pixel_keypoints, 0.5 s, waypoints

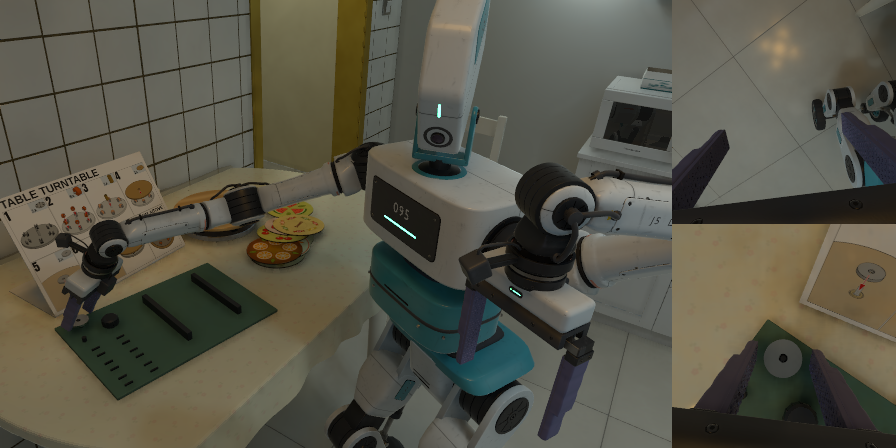R -591 210 1220, -49 70 52, 28 -44 85, 59. L 209 203 660, -5 88 47, -51 -42 75, 128. Base. Camera 820, 5 -88 -47

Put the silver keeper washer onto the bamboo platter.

R255588503234648511250628494 B500500500
